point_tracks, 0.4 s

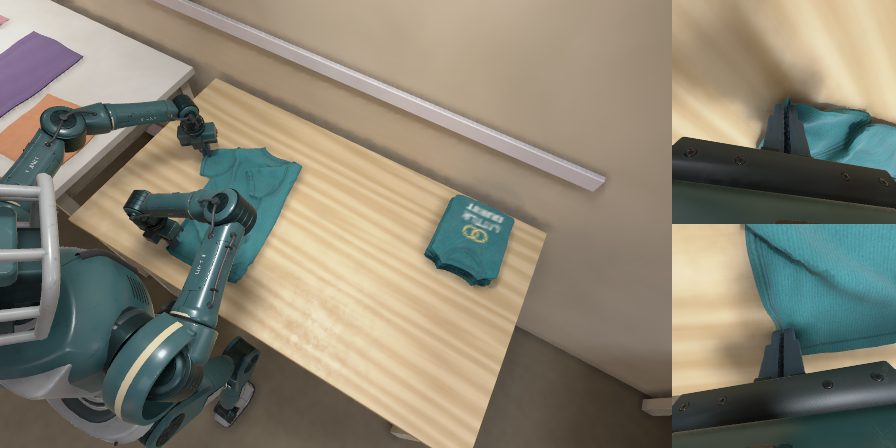R -481 50 1111, -2 46 89, 93 34 -16, 3. L -431 -237 1263, -1 43 90, 99 -13 7, 4. Base. Camera 1844, 3 -46 -89
0: (154.6, 220.9, 1.004)
1: (167.9, 238.6, 1.113)
2: (174.5, 241.3, 1.109)
10: (194.2, 128.2, 1.155)
11: (209.6, 151.5, 1.263)
12: (202.4, 152.3, 1.262)
base: (0.000, 0.000, 0.000)

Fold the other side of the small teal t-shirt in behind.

0: (152.0, 220.7, 0.997)
1: (165.4, 238.5, 1.106)
2: (172.6, 241.4, 1.102)
10: (190.0, 123.7, 1.148)
11: (207.2, 146.6, 1.258)
12: (199.3, 147.0, 1.257)
